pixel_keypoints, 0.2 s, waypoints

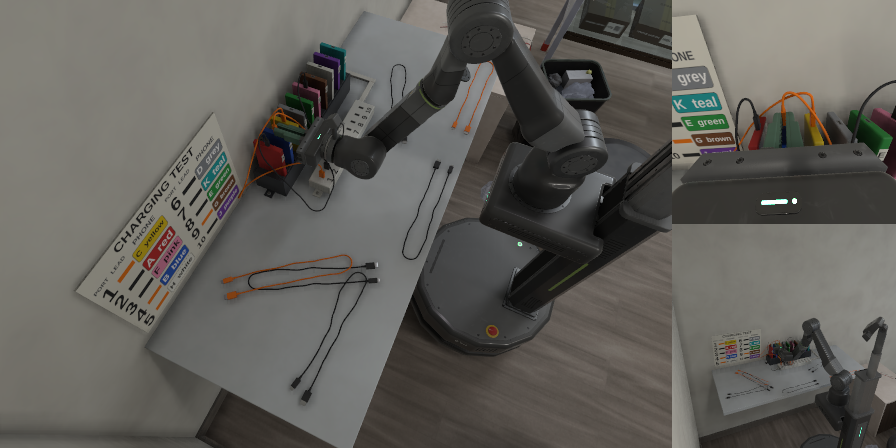R -135 -228 1019, -91 -35 23, 41 -81 41, 6. Base. Camera 991, 0 -46 -89

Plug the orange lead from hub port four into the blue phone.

R488384506443366508446358505 B500500500
